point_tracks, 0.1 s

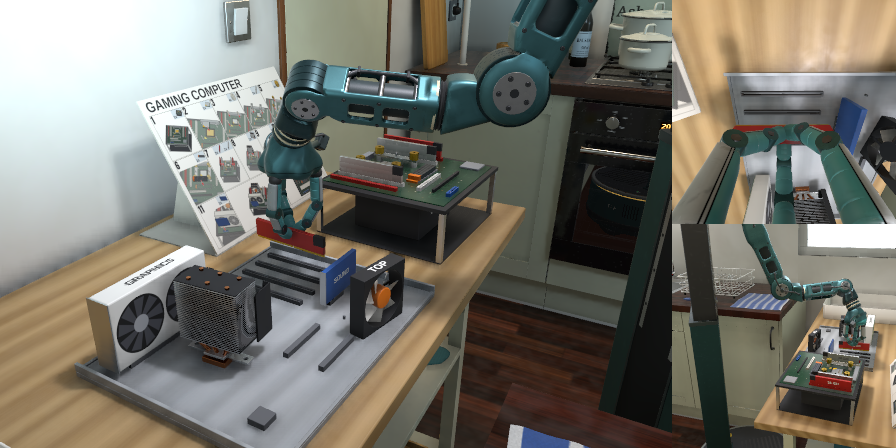R -71 4 955, 0 91 41, 49 36 -80, 1, tips 0 -5 148, 6 3 152, -12 7 152. Base. Camera 488, 0 -91 -41
0: (288.9, 154.4, 0.906)
1: (288.2, 223.3, 0.964)
2: (293.7, 228.0, 0.947)
3: (0.000, -0.005, 0.148)
4: (0.006, 0.003, 0.152)
5: (-0.012, 0.007, 0.152)
base: (0.000, 0.000, 0.000)

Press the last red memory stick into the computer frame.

0: (311.2, 128.2, 0.936)
1: (305.0, 193.1, 1.008)
2: (320.8, 204.5, 0.961)
3: (0.000, 0.018, 0.131)
4: (-0.029, -0.017, 0.115)
5: (0.027, -0.016, 0.116)
